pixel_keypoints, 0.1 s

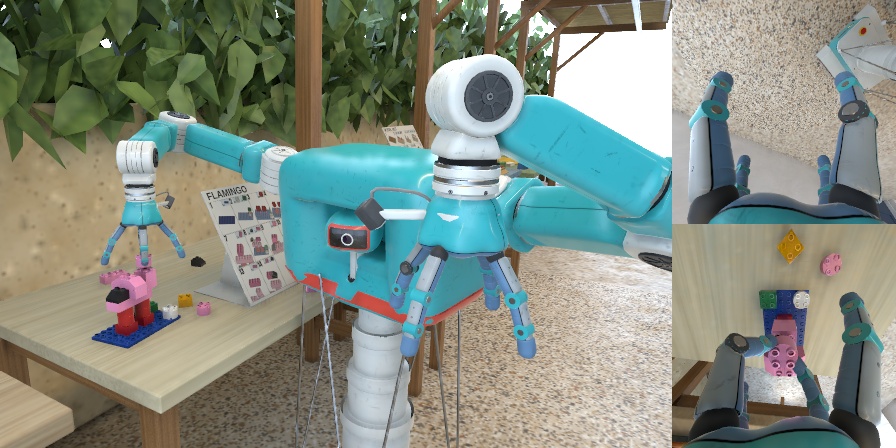R -410 72 1077, -3 97 23, 39 23 -89, 25, tips 0 -19 122, 77 0 121, 0 19 123, -76 0 122. L 118 95 496, -1 97 24, -70 -18 69, 126, tips 0 73 123, 73 0 123, 0 -73 123, -73 0 123. Base. Camera 482, 1 -97 -24

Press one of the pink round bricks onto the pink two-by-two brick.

R305470501308550495309556507t500524485i500500501m500465475r500500499 L626464500 B500500500
